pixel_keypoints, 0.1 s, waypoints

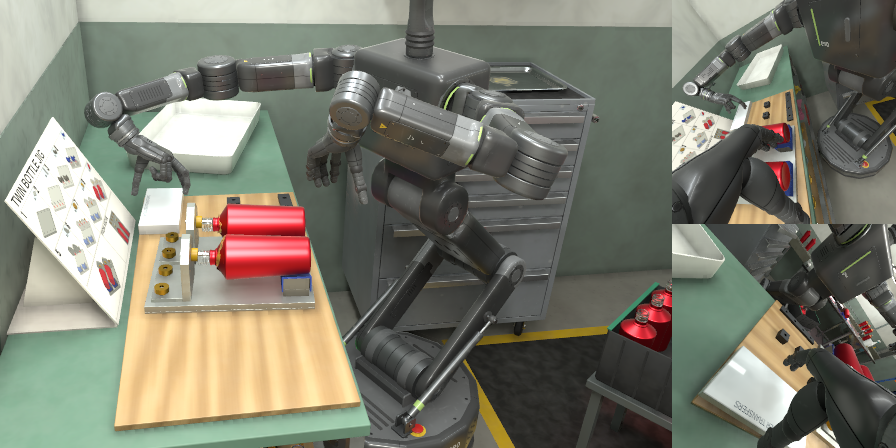R -418 -82 1605, 2 95 31, 99 -6 13, 96, tips 16 -12 123, 24 105 124, 6 106 125, -10 41 66, -22 39 59. L 19 -67 1243, 15 87 47, 49 35 -80, 96, tips 15 12 123, 21 -106 124, 4 -106 125, -13 -107 122, -28 -104 102. Base. Camera 762, 5 -89 -46

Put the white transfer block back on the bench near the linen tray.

R321380502301456502350452501t500500500i500500500m500499499r500500500l500500499 L500353500526459500494430500t500500501i500500500m500500500r500500500l501501500 B500500500
